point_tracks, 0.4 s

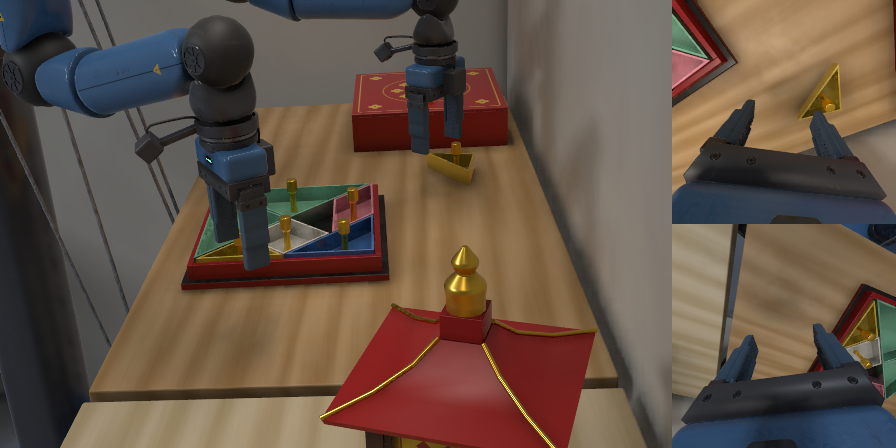R -109 22 1081, 7 91 40, -47 -33 82, 78. L 159 -136 1483, 6 91 40, 65 -34 68, 78. Base. Camera 573, -7 -91 -40
0: (228.4, 143.5, 1.032)
1: (257.3, 257.7, 1.040)
2: (224.0, 228.2, 1.121)
10: (434.4, 61.9, 1.435)
11: (453.8, 128.1, 1.517)
12: (417.6, 145.6, 1.450)
base: (0.000, 0.000, 0.000)

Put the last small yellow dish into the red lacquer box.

0: (228.1, 143.4, 1.032)
1: (257.2, 257.6, 1.040)
2: (223.8, 228.1, 1.121)
10: (451.1, 55.4, 1.482)
11: (478.5, 122.6, 1.547)
12: (425.4, 133.5, 1.515)
